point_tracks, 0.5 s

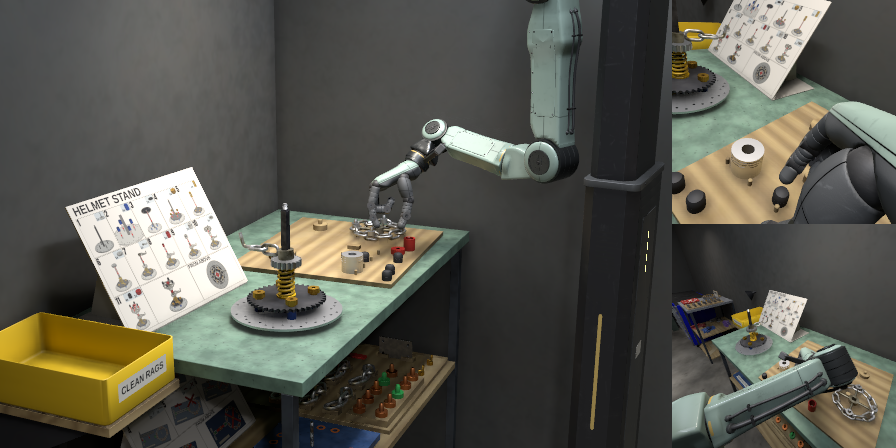R 130 -4 2413, -3 99 -15, -100 -4 -7, 25, tips 19 25 149, 20 87 150, 8 52 90, -13 48 80. Camera 763, 0 -96 -27
0: (388.9, 173.7, 2.431)
1: (396.7, 221.7, 2.414)
2: (378.7, 220.9, 2.411)
3: (0.019, 0.025, 0.149)
4: (0.020, 0.087, 0.150)
5: (0.008, 0.052, 0.090)
6: (-0.013, 0.048, 0.080)

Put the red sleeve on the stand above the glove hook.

0: (407.1, 179.9, 2.522)
1: (416.5, 225.8, 2.504)
2: (399.0, 225.6, 2.500)
3: (0.020, 0.025, 0.149)
4: (0.019, 0.087, 0.150)
